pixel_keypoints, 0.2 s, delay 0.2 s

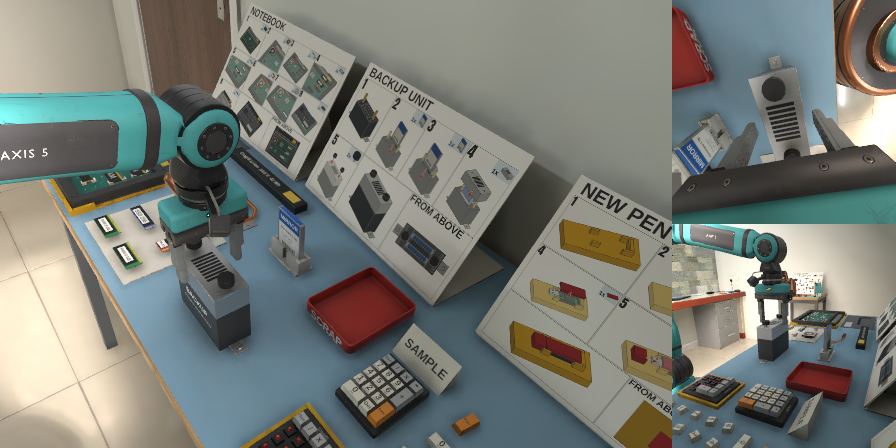R -188 56 746, -8 78 62, -77 34 -53, 76. Camera 651, 8 -77 -63

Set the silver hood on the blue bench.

R368473515403549513345586516
